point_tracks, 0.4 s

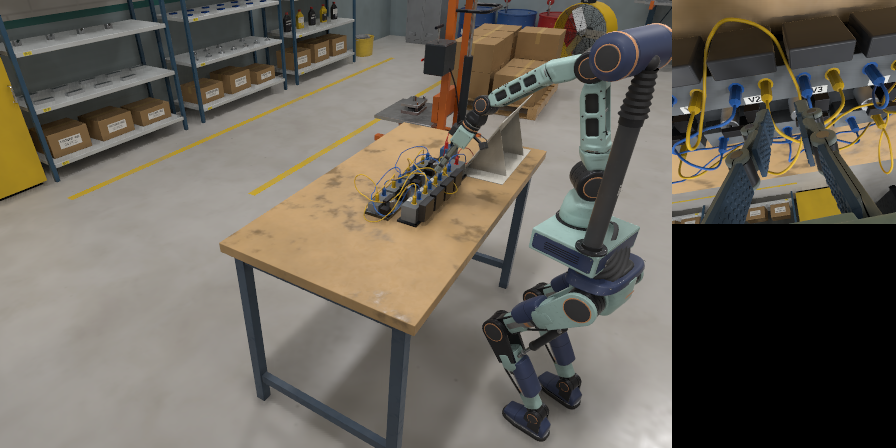R 396 -220 1814, -40 65 65, -44 48 -76, 26. Base. Camera 944, -2 -85 -53
0: (458.3, 140.3, 1.736)
1: (441.9, 162.2, 1.831)
2: (438.6, 167.0, 1.796)
base: (0.000, 0.000, 0.000)

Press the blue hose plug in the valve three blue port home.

0: (456.0, 152.1, 1.732)
1: (439.4, 173.7, 1.825)
2: (436.4, 178.8, 1.790)
